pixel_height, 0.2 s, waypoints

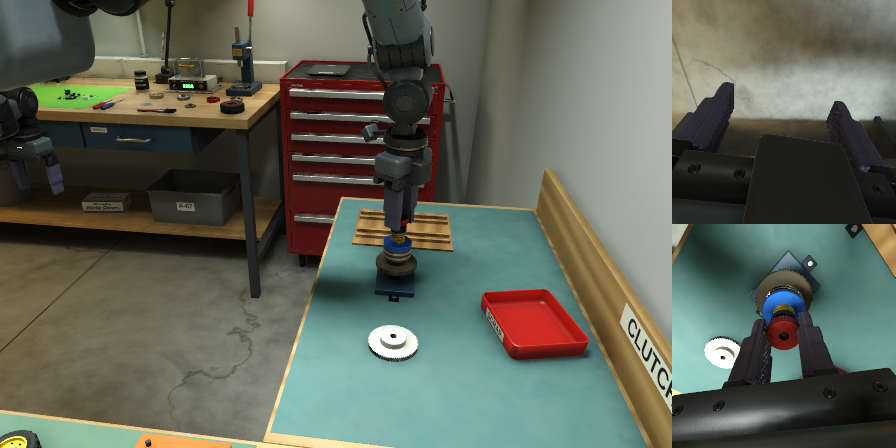R 112 388 776, 0 100 0, 69 0 72, 29. L -734 489 1151, 0 100 0, 95 0 -30, 94. Base. Camera 522, 0 46 89, 100 0 0

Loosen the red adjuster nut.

R398217134500496500510 L040185033 B500500500
